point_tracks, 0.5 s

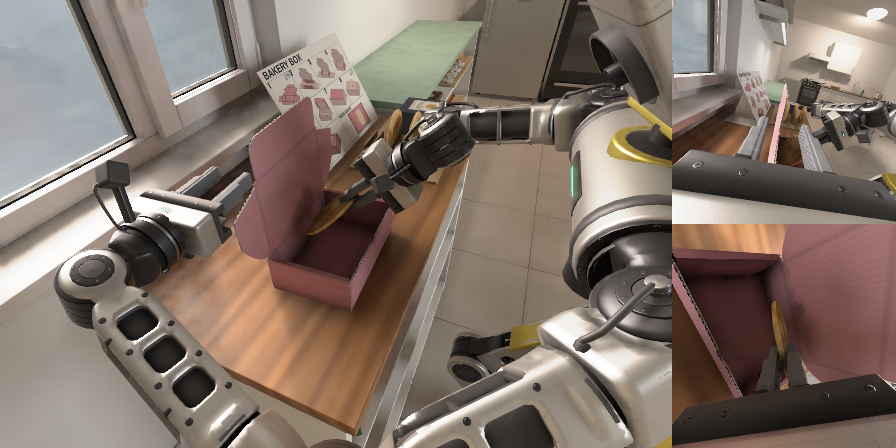R 25 -42 672, -64 37 68, -66 -72 -23, 10. L -148 -60 508, 40 -59 70, 91 20 -35, 43. Base. Camera 525, -5 -78 -63
0: (399.1, 168.8, 0.591)
1: (354.2, 205.7, 0.676)
2: (343.5, 193.6, 0.669)
10: (163.0, 232.5, 0.424)
11: (245.7, 182.7, 0.497)
12: (208.1, 175.3, 0.519)
base: (0.000, 0.000, 0.000)

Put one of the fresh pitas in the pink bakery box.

0: (398.5, 184.1, 0.592)
1: (351.2, 217.0, 0.675)
2: (341.9, 206.0, 0.668)
10: (163.0, 232.6, 0.424)
11: (245.7, 182.8, 0.497)
12: (208.1, 175.5, 0.519)
